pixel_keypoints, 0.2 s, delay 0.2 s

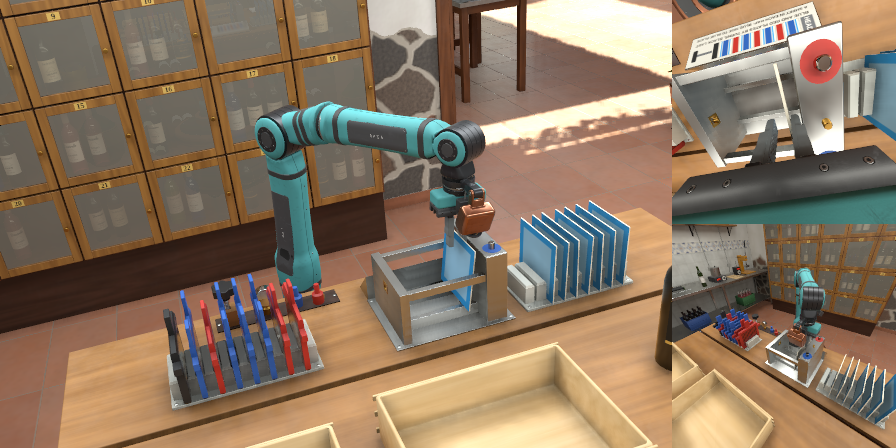R 266 34 1500, 5 89 45, 96 -17 22, 20. Base. Camera 1829, -12 -88 -46

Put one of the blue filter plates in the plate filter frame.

R617424487609502489626496488 B500500500
